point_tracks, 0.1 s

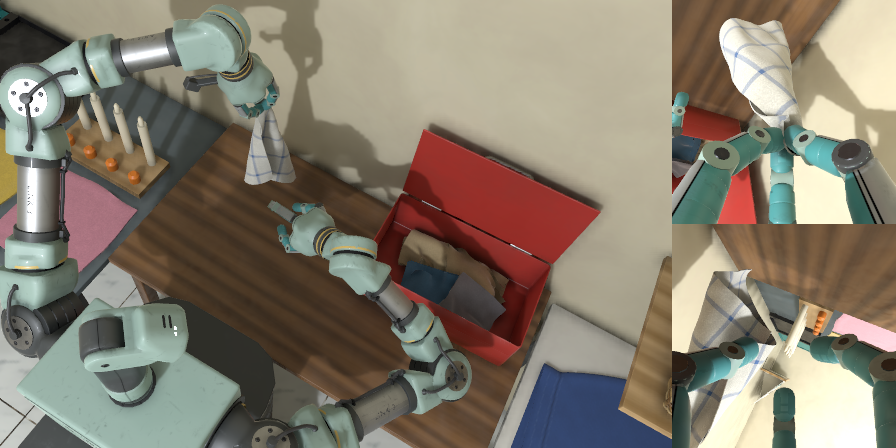R -103 -18 1201, -56 -33 76, -79 47 -38, 44, tips 0 -30 146, 27 15 146, -26 15 146. L -142 -225 1101, 13 21 97, -59 -77 25, 0, tips 0 8 148, 5 -3 147, -5 -5 148. Base. Camera 1232, 10 -51 -85
0: (316.2, 234.2, 1.110)
1: (297.3, 206.8, 1.214)
2: (271.3, 221.6, 1.189)
3: (0.000, -0.030, 0.146)
4: (0.027, 0.015, 0.146)
5: (-0.026, 0.015, 0.146)
10: (240.7, 73.3, 0.985)
11: (256.2, 98.9, 1.104)
12: (262.2, 106.5, 1.099)
13: (0.000, 0.008, 0.148)
14: (0.005, -0.003, 0.147)
15: (-0.005, -0.005, 0.148)
base: (0.000, 0.000, 0.000)

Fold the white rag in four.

0: (313.9, 234.9, 1.109)
1: (296.2, 206.8, 1.212)
2: (269.9, 221.3, 1.189)
10: (241.9, 72.9, 0.985)
11: (252.7, 96.7, 1.106)
12: (267.4, 108.8, 1.096)
13: (0.000, -0.012, 0.136)
14: (-0.016, 0.009, 0.131)
15: (0.019, 0.011, 0.130)
